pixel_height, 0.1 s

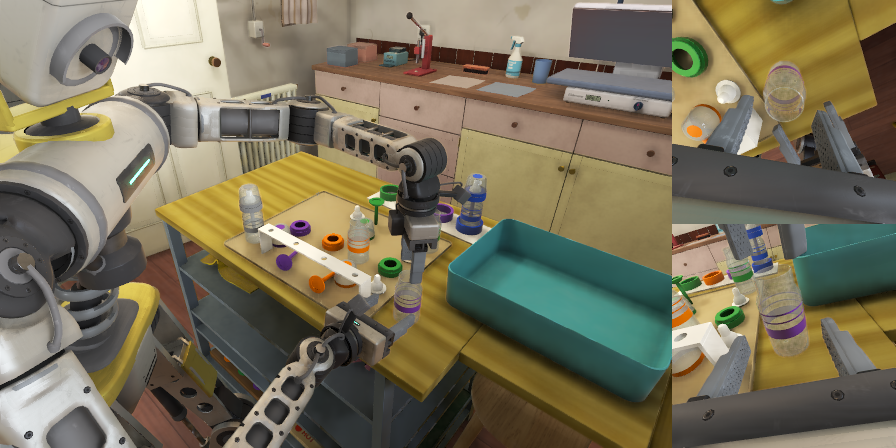R 90 543 568, 67 19 72, 73 0 -68, 72. L 129 471 612, -1 100 0, 9 0 -100, 60. Base. Camera 603, -1 53 85, 100 2 0

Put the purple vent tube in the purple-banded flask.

R389310059500500500500 L411257148500500500500 B500500500
